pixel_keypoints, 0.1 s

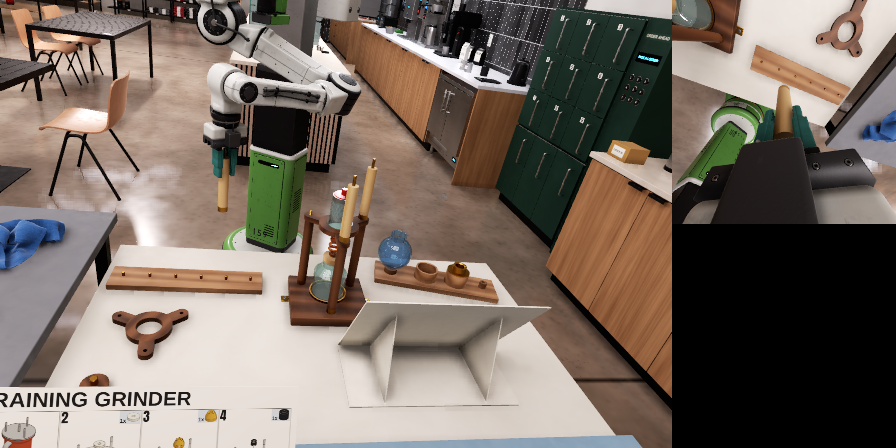R -286 -136 1153, -15 88 46, -75 21 -63, 25. Base. Camera 818, 15 -87 -47

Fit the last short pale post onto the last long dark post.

R411342500411409495406412505
